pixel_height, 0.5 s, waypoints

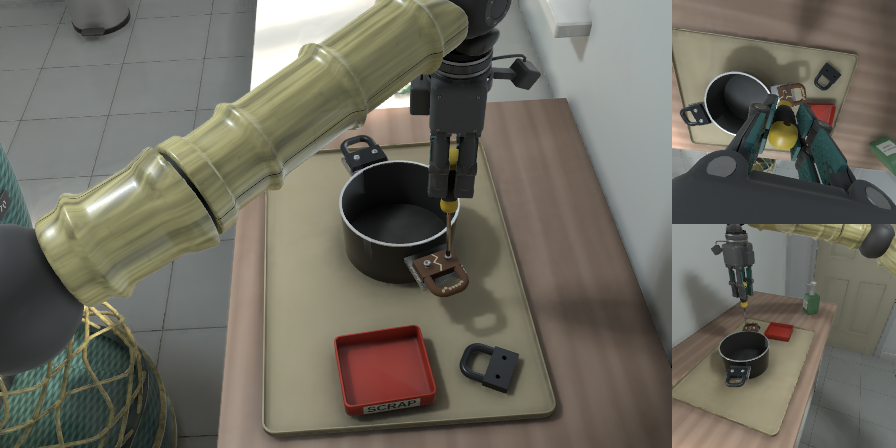R 104 600 634, 1 100 -1, -11 -1 -99, 27. Camera 836, -4 73 68, 100 5 0

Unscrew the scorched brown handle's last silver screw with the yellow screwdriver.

R451166244501503500491
